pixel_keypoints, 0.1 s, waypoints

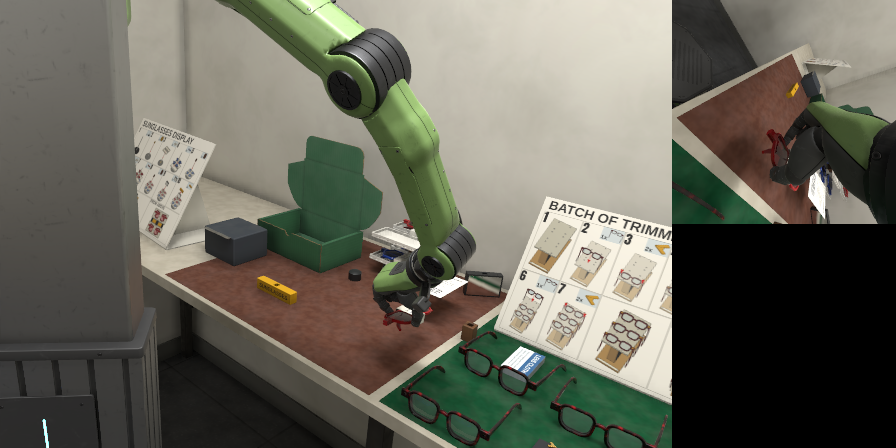R 117 164 994, 23 73 65, -79 -26 56, 25, tips 15 18 124, 15 72 125, 7 45 62, -10 44 55. Base. Camera 578, 7 -94 -34

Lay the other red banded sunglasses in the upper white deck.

R543556523559634518546625510t501513498i501488497m500500500r500500500 B500500499
